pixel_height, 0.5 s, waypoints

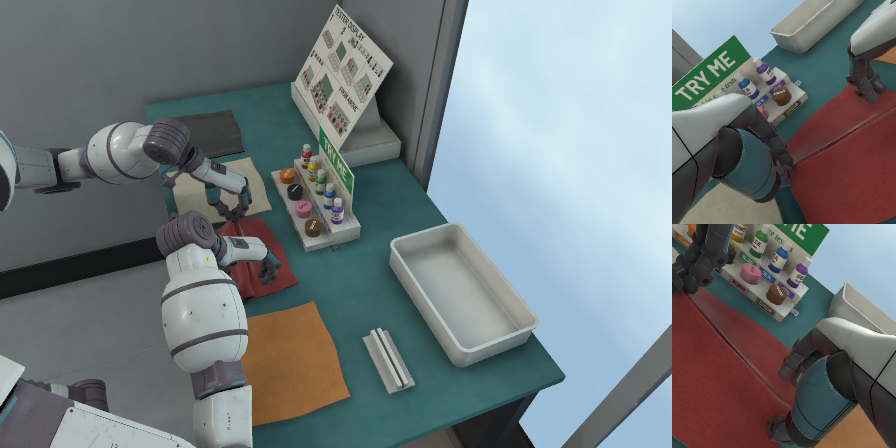R -170 928 742, 0 100 0, 87 0 49, 52, tips 21 22 153, 30 94 155, 6 94 155. L -233 891 920, 0 100 0, -98 0 -18, 0, tips 23 -55 150, 29 -72 154, 6 -67 154. Base. Camera 968, 3 70 71, 100 -4 0

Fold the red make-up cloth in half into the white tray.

R248282027500499501501t500499500i500499501m500500500 L230213077500501500500t501482492i500516493m501509495 B500500500
